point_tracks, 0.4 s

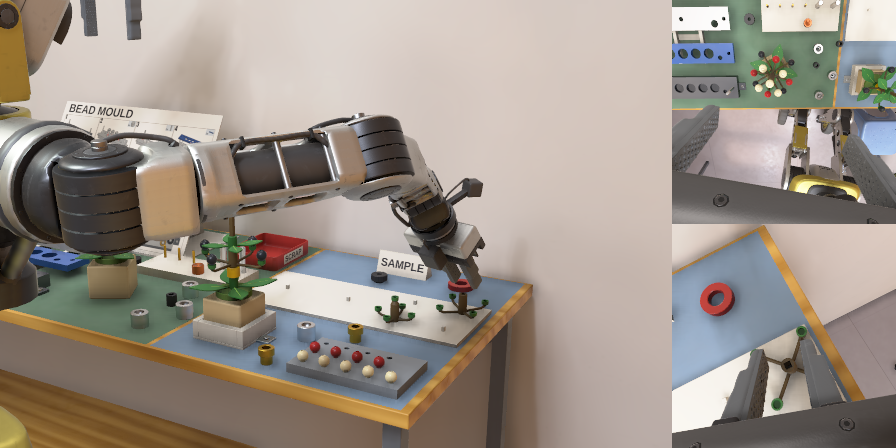R 206 85 1381, 42 64 64, 72 20 -67, 30. L -358 -309 1373, 0 96 28, 74 19 -65, 110. Base. Camera 527, 0 -96 -28
0: (437.4, 228.6, 1.303)
1: (450.7, 272.3, 1.397)
2: (476.1, 279.7, 1.364)
10: (105.4, -49.5, 1.340)
11: (134.7, 31.2, 1.331)
12: (88.1, 27.6, 1.415)
base: (0.000, 0.000, 0.000)

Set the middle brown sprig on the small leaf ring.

0: (436.3, 237.7, 1.307)
1: (449.7, 280.5, 1.402)
2: (475.0, 288.1, 1.368)
10: (105.2, -49.5, 1.340)
11: (134.5, 31.2, 1.331)
12: (87.9, 27.6, 1.415)
